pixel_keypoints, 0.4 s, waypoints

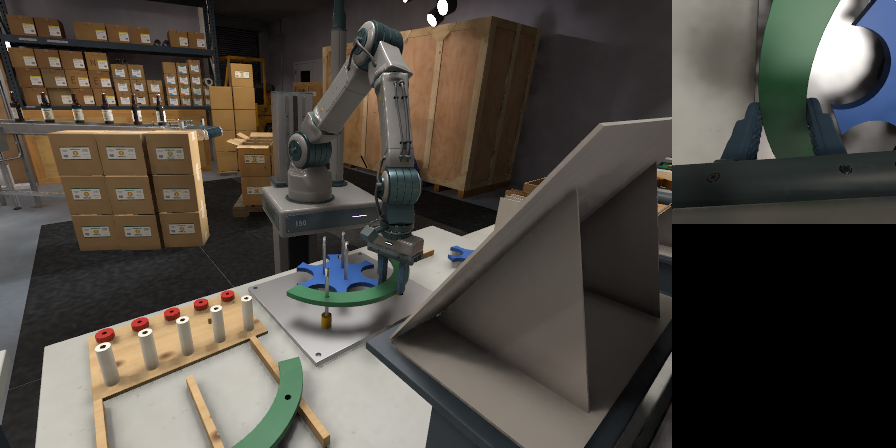R 124 133 751, -2 93 36, -74 -25 62, 38. Base. Camera 470, 2 -93 -36

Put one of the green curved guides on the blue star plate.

R558520506563600509544588500 B500500500
